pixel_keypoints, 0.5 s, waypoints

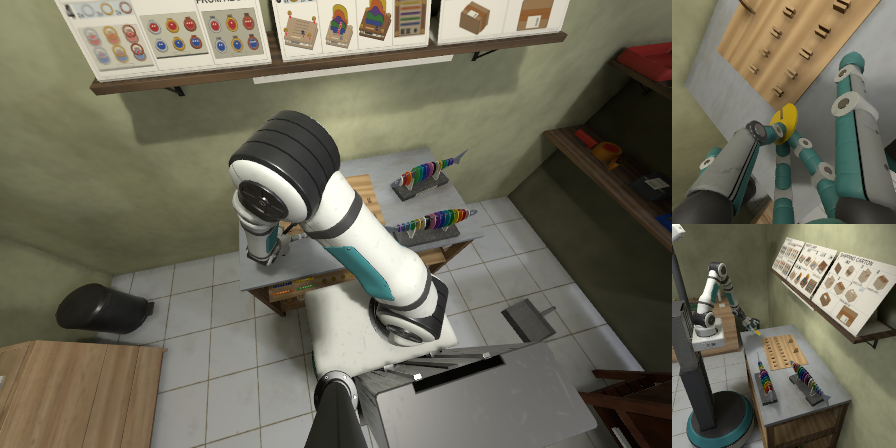R -208 56 865, -3 -7 100, -14 99 6, 1, tips 0 -9 147, 95 -31 143, 6 5 148, -6 7 147, -89 -29 145. Base. Head -14 59. Camera 896, 0 -51 -86

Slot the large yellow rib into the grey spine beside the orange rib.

R478453530483467524481470521t500507496i505498497m494493495r505496496l500500500 B500500500
